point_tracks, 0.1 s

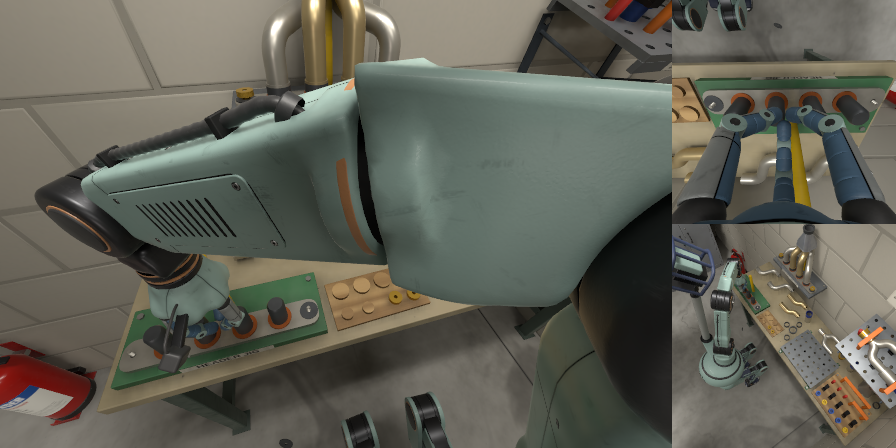R -188 156 392, -1 70 71, -96 -20 18, 6, tips 0 -11 146, 9 5 146, -10 6 147. Base. Head -14 45. Camera 1281, 0 -71 -70
0: (186.0, 280.4, 0.307)
1: (224.8, 322.4, 0.390)
2: (210.6, 318.0, 0.395)
3: (0.000, -0.011, 0.146)
4: (0.009, 0.005, 0.146)
5: (-0.010, 0.006, 0.147)
base: (0.000, 0.000, 0.000)
head: (-0.251, 0.779)

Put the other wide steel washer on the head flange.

0: (186.2, 280.4, 0.307)
1: (223.2, 321.8, 0.391)
2: (212.3, 318.5, 0.394)
3: (0.000, -0.007, 0.147)
4: (0.005, 0.003, 0.147)
5: (-0.006, 0.003, 0.147)
